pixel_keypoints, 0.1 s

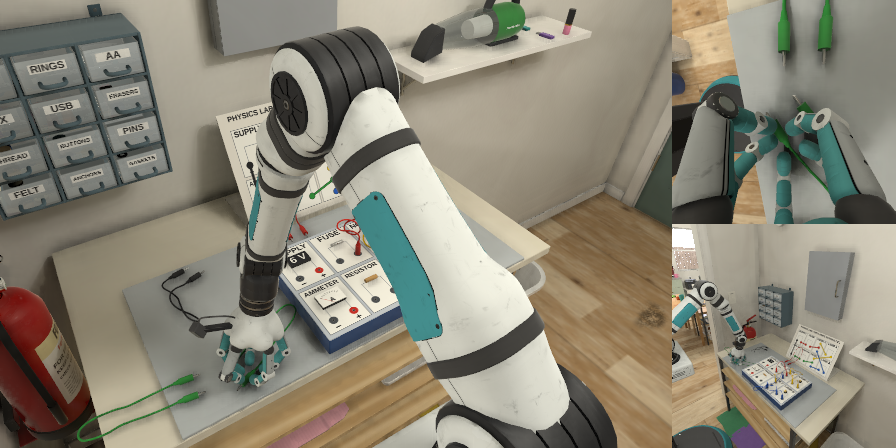R -161 277 911, -16 90 41, 47 -29 83, 36, tips 0 -26 132, 16 -5 140, 16 21 133, -15 21 133, -15 -5 141. Base. Camera 811, 1 -77 -63

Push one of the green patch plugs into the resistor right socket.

R418644501402736498423709503t500500500i498501500m500500500r500500500l502501499 B500500500
